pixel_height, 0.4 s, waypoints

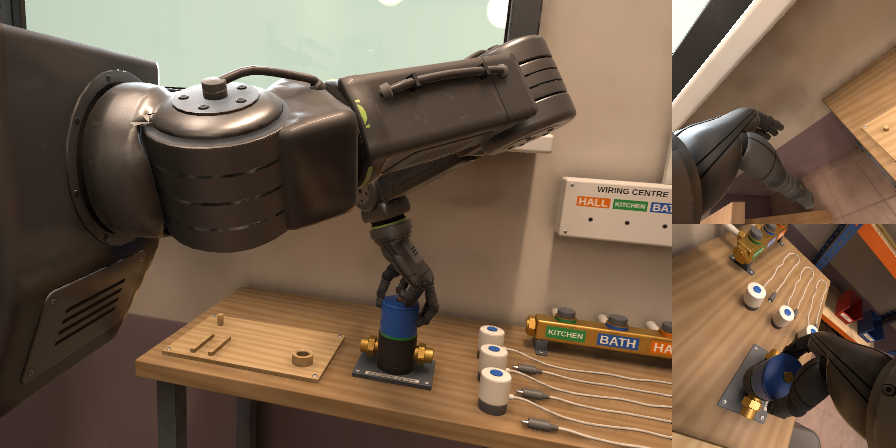R 117 289 756, -24 96 12, 88 27 -39, 54, tips 6 8 104, 21 73 105, 7 75 105, -8 36 47, -18 35 43. L -371 128 875, 0 100 0, -15 0 -99, 81, tips 13 10 103, 18 -89 104, 3 -90 105, -11 -90 102, -24 -88 86. Base. Camera 387, 1 20 98, 100 -5 0

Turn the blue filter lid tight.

R399305102499503502505t500497500i500502500m500502500r500499500l500500500 L119182259500500500500 B500500500
